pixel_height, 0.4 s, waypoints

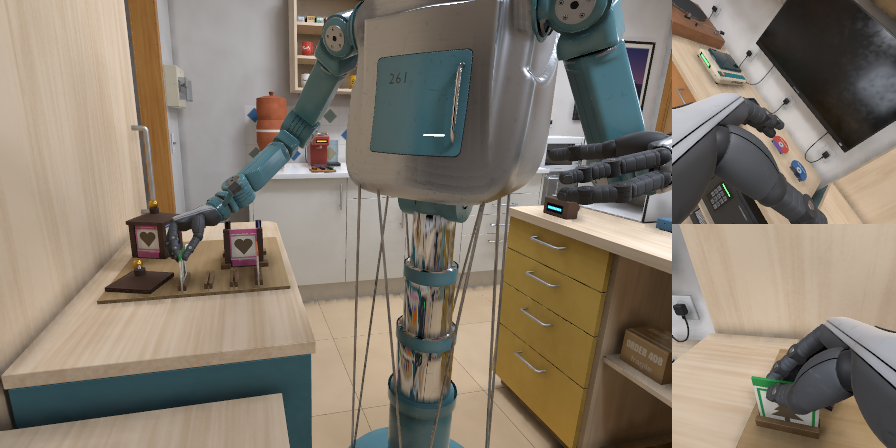R -341 293 845, 3 69 -72, -99 -9 -12, 0, tips 15 39 124, 23 51 125, 5 51 125. L 255 49 446, -91 15 38, 36 -16 92, 96, tips 15 12 123, 21 -106 124, 4 -106 125. Base. Camera 375, 0 25 97, 100 -1 0

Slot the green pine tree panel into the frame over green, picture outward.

R178235126t507543472i494478487m499479486 B500500500
